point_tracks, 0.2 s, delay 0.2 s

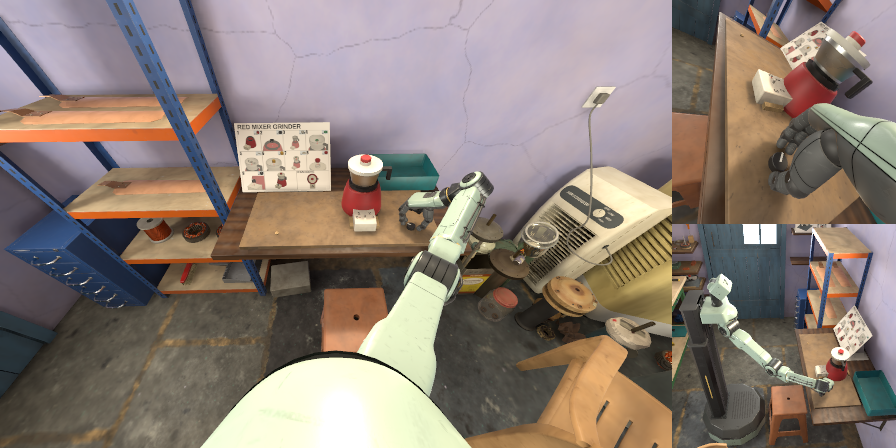R 295 -2 867, -4 67 74, -80 -47 38, 41, tips 19 26 149, 31 86 150, 8 86 150, -13 48 80. Base. Head 0 46. Camera 665, 0 -69 -72
0: (421.1, 199.2, 0.779)
1: (418.5, 226.2, 0.856)
2: (403.9, 218.9, 0.879)
3: (0.019, 0.026, 0.149)
4: (0.031, 0.086, 0.150)
5: (0.008, 0.086, 0.150)
6: (-0.013, 0.048, 0.080)
base: (0.000, 0.000, 0.000)
head: (-0.001, 0.803)

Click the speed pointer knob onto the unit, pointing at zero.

0: (420.6, 199.2, 0.777)
1: (416.4, 227.7, 0.849)
2: (406.0, 217.1, 0.884)
3: (0.019, 0.025, 0.149)
head: (-0.004, 0.803)
